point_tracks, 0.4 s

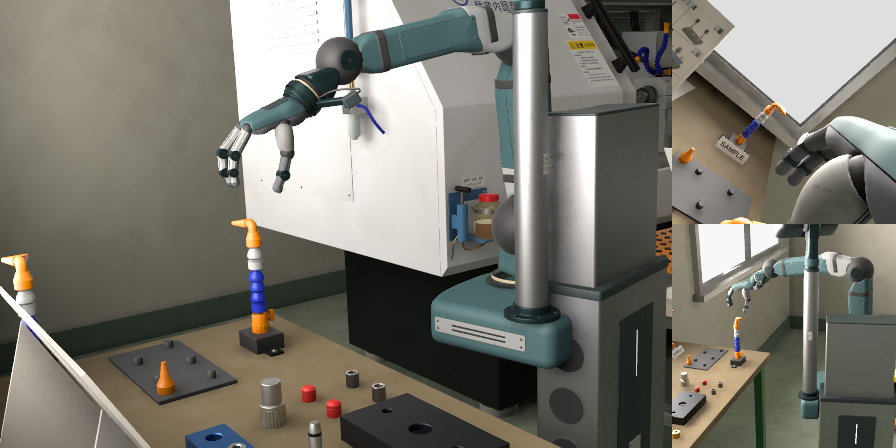R -122 -66 1172, -16 98 9, -89 -11 -44, 56, tips 15 11 124, 21 82 125, 4 83 125. Base. Camera 415, -5 -98 -19
0: (267.0, 101.9, 1.162)
1: (278.1, 183.3, 1.189)
2: (231.3, 176.7, 1.155)
3: (0.015, 0.011, 0.124)
4: (0.021, 0.082, 0.125)
5: (0.004, 0.083, 0.125)
base: (0.000, 0.000, 0.000)

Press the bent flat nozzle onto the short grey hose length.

done
